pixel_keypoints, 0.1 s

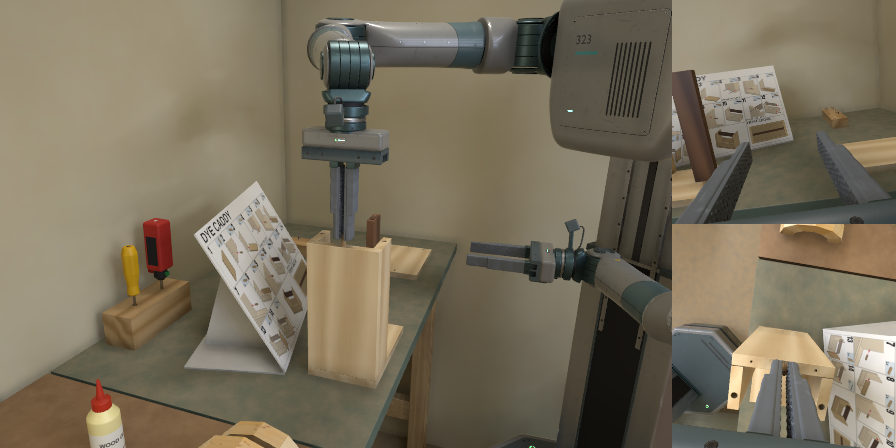R 13 12 827, -1 95 30, -94 -12 33, 6. L 312 66 1141, -94 -10 33, 34 -28 90, 76. Base. Camera 538, 0 -95 -30

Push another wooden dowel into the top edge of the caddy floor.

R507404501517514500496510504 L692552500 B500500500
